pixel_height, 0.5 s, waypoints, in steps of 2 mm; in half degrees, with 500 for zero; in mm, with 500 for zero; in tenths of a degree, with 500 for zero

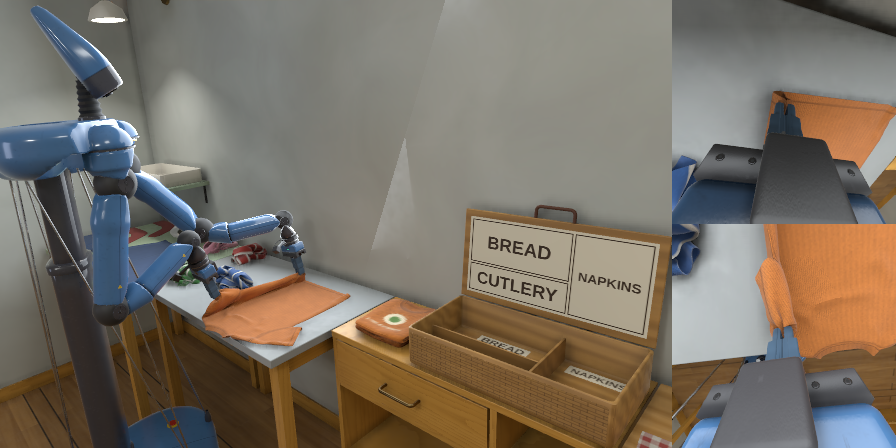R -478 660 1565, 19 95 23, 71 3 -70, 3. L -196 695 1823, 20 98 -2, 68 -16 -72, 3. Base. Camera 1547, -2 27 96, 100 7 0

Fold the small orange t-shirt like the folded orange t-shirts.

R224301435484477497499 L304274420511499505497 B500500500
